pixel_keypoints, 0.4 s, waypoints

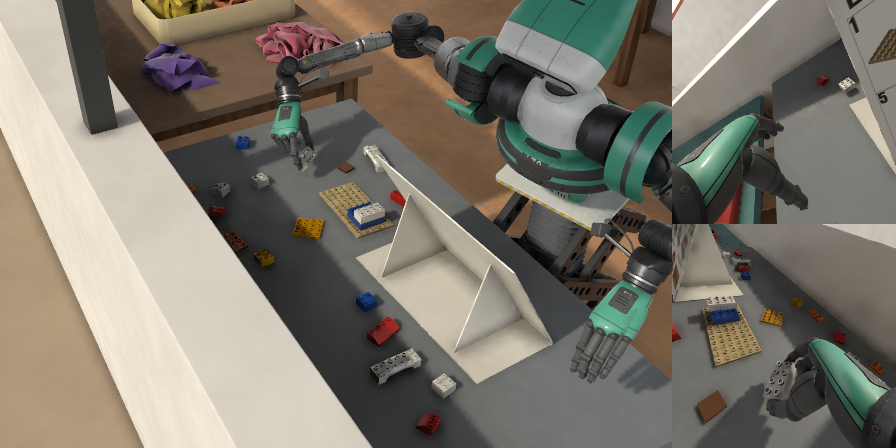R -77 -168 2012, 34 80 49, -35 59 -73, 38, tips 16 12 125, 14 85 126, 7 45 63, -10 43 56, -22 42 51. L 449 217 1389, 0 78 62, 72 -43 55, 96, tips 15 12 123, 21 -106 124, 4 -106 125, -13 -107 122, -28 -104 102. Base. Camera 1189, 0 -78 -63

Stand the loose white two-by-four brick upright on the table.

R436355521471401504465415510t501518498i501483499m500500500r500499500l501499501 L773611500 B500500500
